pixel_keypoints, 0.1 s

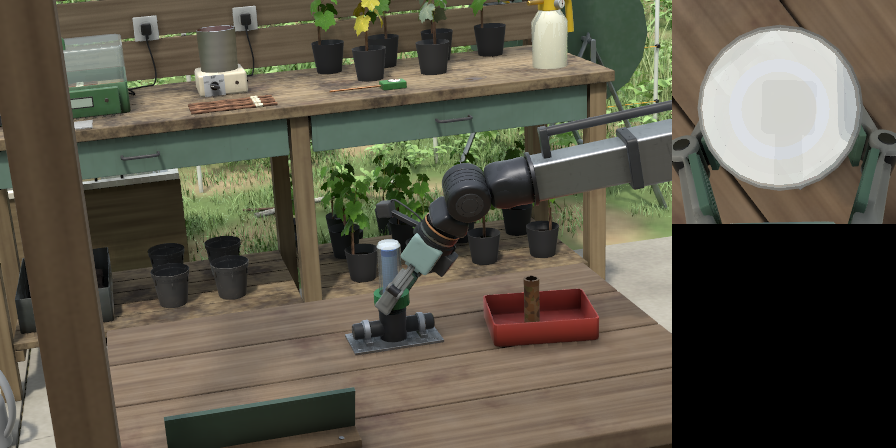R 94 119 1835, -47 74 49, 41 -31 86, 72. Base. Camera 770, -7 -95 -31

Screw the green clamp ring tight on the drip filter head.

R596517517558621499554591503 B500500500
